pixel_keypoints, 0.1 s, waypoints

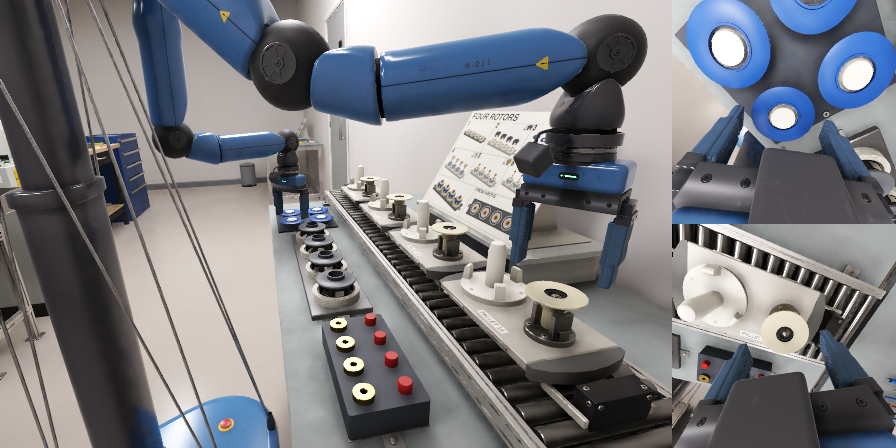R 268 46 426, 3 95 31, 67 21 -71, 84. L -143 -36 1149, 3 95 31, 84 14 -53, 94. Base. Camera 322, -3 -95 -31

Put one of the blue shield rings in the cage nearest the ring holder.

R740405502677538501774576499 L453430502469488502442482502 B501500500
